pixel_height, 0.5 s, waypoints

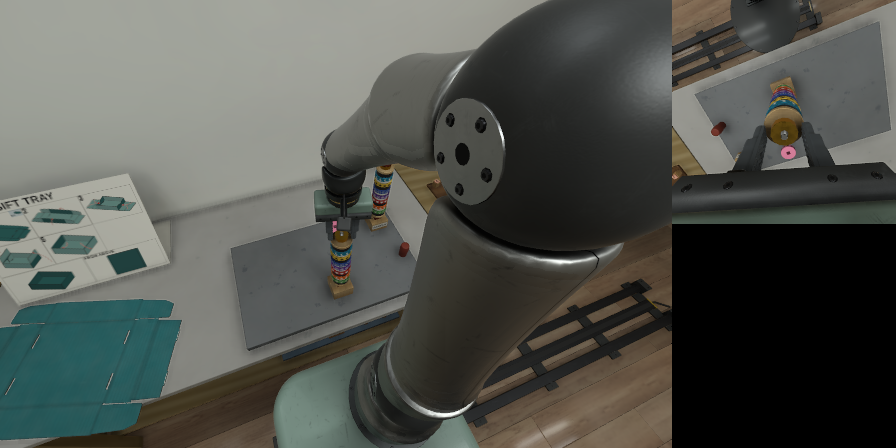R 13 521 379, 0 100 0, -100 0 -8, 41. Base. Head -19 52. Camera 818, 0 79 61, 100 0 0

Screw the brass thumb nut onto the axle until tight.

R341232296500378499500 B500500500 E499500
